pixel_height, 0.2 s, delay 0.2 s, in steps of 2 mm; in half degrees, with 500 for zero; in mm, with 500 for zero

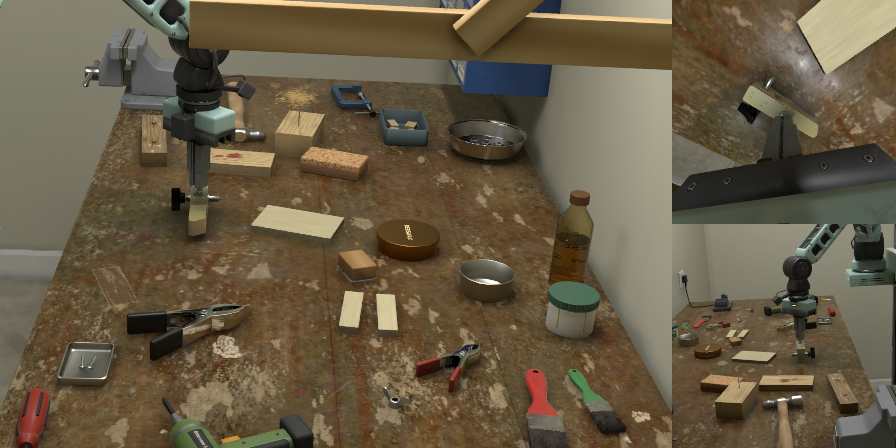R -175 674 1619, 0 100 1, 78 0 -62, 2. Camera 1651, 2 41 91, 100 -6 0

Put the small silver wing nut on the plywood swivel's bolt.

R197179488500501500534
